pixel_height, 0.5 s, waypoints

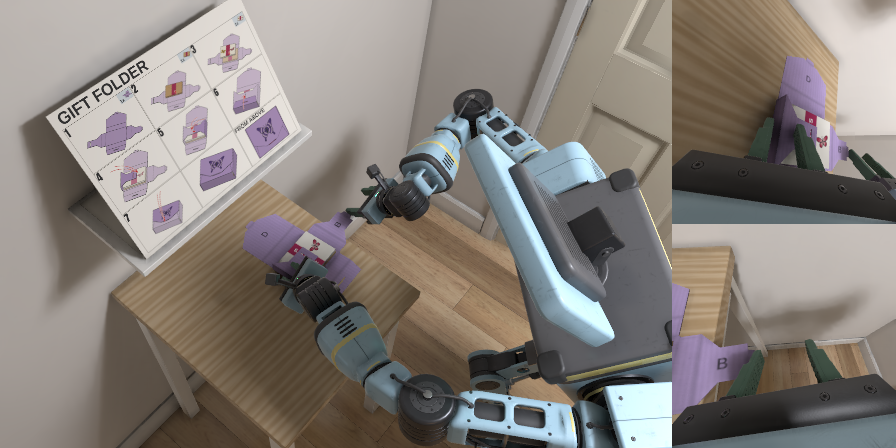R 89 1297 979, -50 70 51, 57 -17 80, 58. L -71 1278 754, -32 66 68, 51 -48 71, 29. Base. Camera 1311, 2 82 57, 100 -2 0

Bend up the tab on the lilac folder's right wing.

R355200025500500500500 L290275024498500500499
